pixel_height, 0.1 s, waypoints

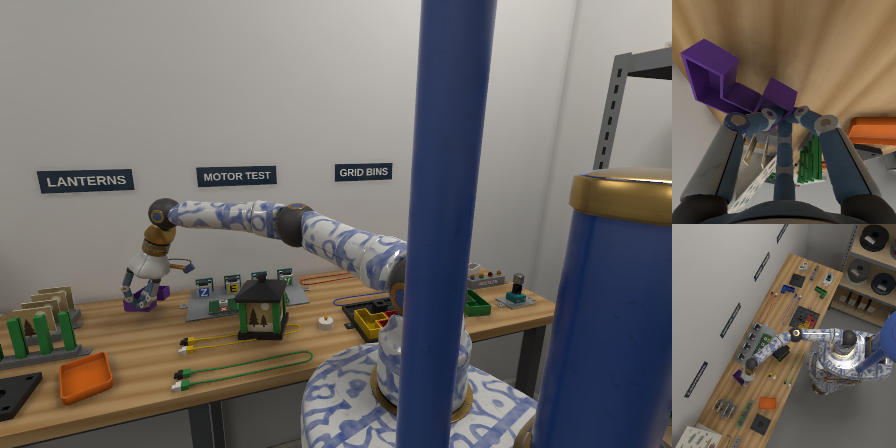R -501 408 774, -39 92 0, -5 -2 -100, 0, tips 0 -9 146, 5 4 146, -5 5 145. Base. Camera 478, 0 25 97, 100 0 0

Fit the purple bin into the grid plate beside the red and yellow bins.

R150284111490520497521t500521487i476485479m525484480 B500500500
